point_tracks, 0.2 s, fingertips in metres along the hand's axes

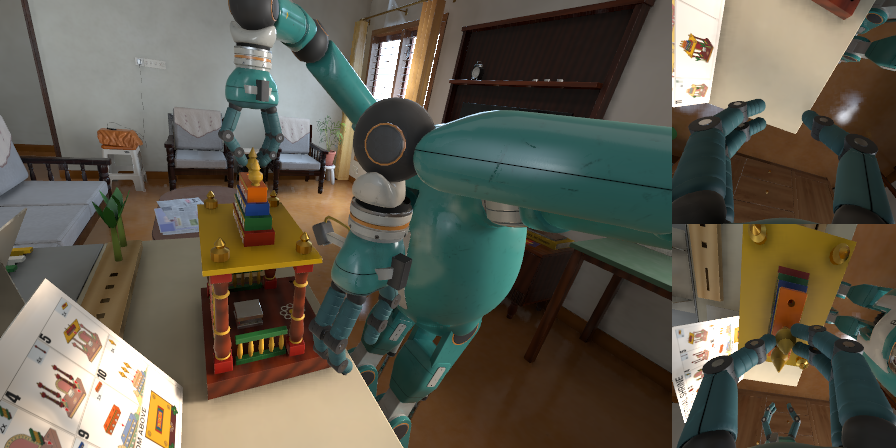R -154 -121 569, -12 91 40, 78 -16 61, 16, tips 0 -17 145, 12 15 146, -12 17 146. L 23 141 366, -12 92 38, 71 -19 67, 40, tips 0 29 145, 12 -28 146, -12 -28 146. Base. Camera 539, 12 -92 -38
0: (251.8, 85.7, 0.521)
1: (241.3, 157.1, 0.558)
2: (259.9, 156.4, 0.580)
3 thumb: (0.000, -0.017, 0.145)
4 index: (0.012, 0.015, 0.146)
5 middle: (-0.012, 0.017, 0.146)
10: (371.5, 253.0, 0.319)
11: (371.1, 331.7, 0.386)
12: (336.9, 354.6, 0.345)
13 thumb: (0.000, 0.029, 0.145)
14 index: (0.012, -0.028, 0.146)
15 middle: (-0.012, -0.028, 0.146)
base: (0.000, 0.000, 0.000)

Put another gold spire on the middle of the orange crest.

0: (251.7, 90.8, 0.524)
1: (245.1, 161.3, 0.565)
2: (256.1, 160.9, 0.578)
3 thumb: (0.000, -0.013, 0.144)
4 index: (0.012, 0.012, 0.145)
5 middle: (-0.012, 0.014, 0.145)
10: (371.8, 252.7, 0.320)
11: (371.2, 331.4, 0.386)
12: (337.1, 354.2, 0.346)
